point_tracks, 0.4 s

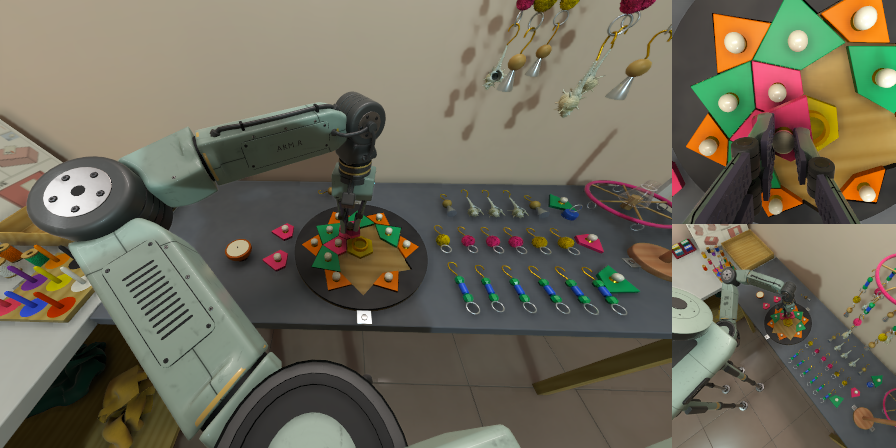R 36 -2 548, -1 71 70, 98 15 -14, 16. Base. Head -13 45. Camera 462, 0 -71 -70
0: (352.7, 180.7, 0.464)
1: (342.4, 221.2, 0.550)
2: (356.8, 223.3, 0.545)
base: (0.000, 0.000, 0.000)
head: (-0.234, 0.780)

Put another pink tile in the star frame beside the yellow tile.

0: (375.5, 181.3, 0.501)
1: (365.8, 219.8, 0.586)
2: (373.5, 220.3, 0.584)
